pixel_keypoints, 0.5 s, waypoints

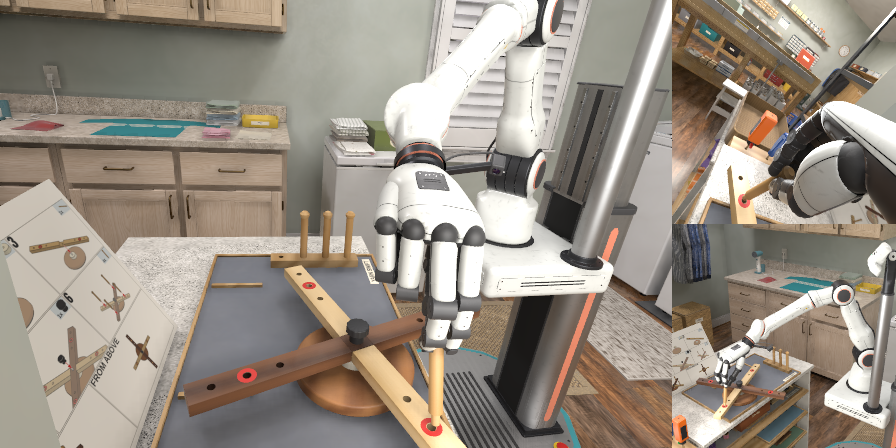R 112 118 437, -8 100 4, -2 4 -100, 2, tips 21 55 176, 33 76 177, 8 80 177, -15 61 79, -31 60 72. Camera 448, 6 -92 -39

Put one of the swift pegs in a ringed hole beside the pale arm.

R608505516595662507598669518t505530488i496484493m499485492r500500500l501500500
